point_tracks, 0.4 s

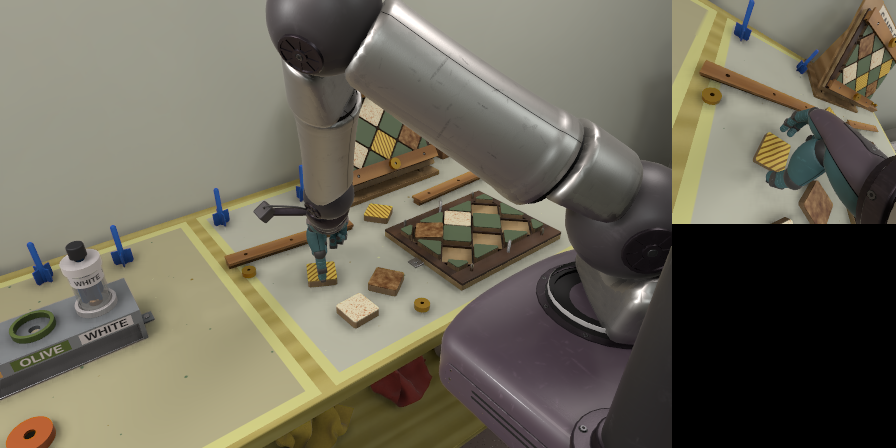R -29 71 959, 4 85 53, -10 -53 84, 67, tips 15 6 124, 24 87 125, 6 87 125, -10 40 66, -21 39 60. Base. Camera 610, -4 -84 -53
0: (315.9, 205.9, 0.895)
1: (321.5, 274.4, 0.922)
2: (318.1, 247.5, 0.995)
3: (0.015, 0.006, 0.124)
4: (0.024, 0.087, 0.125)
5: (0.006, 0.087, 0.125)
6: (-0.010, 0.040, 0.066)
7: (-0.021, 0.039, 0.060)
base: (0.000, 0.000, 0.000)

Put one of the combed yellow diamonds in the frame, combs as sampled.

0: (317.1, 213.6, 0.903)
1: (322.6, 281.2, 0.930)
2: (319.1, 254.0, 1.004)
3: (0.015, 0.005, 0.124)
4: (0.023, 0.088, 0.125)
6: (-0.010, 0.040, 0.065)
